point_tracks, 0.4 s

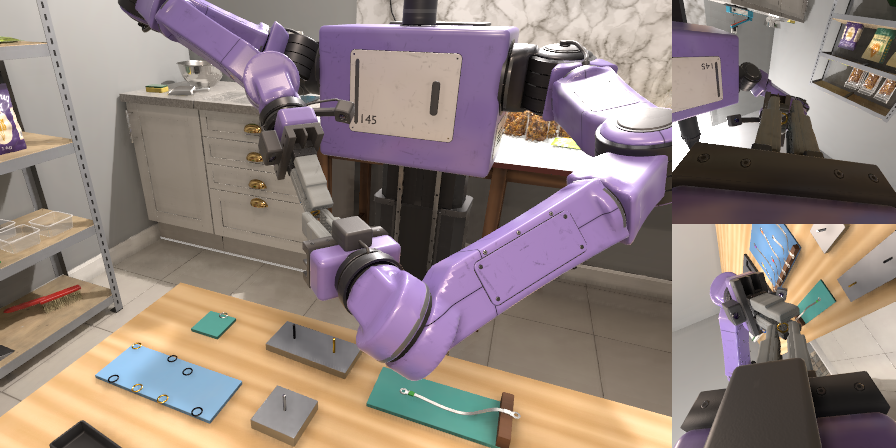R -23 -25 569, 34 86 -37, -26 47 84, 13. L -23 0 559, -41 -43 81, -91 18 -37, 13. Base. Camera 453, 0 -90 -43
0: (288.6, 130.1, 0.614)
1: (319.7, 196.7, 0.555)
2: (313.9, 209.7, 0.583)
10: (359.8, 272.1, 0.462)
11: (304.5, 225.5, 0.553)
12: (328.7, 220.9, 0.565)
base: (0.000, 0.000, 0.000)

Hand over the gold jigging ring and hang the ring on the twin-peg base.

0: (287.9, 130.3, 0.613)
1: (322.8, 189.8, 0.541)
2: (311.0, 216.0, 0.597)
10: (360.1, 272.0, 0.462)
11: (305.9, 225.2, 0.554)
12: (327.7, 221.1, 0.565)
base: (0.000, 0.000, -0.001)
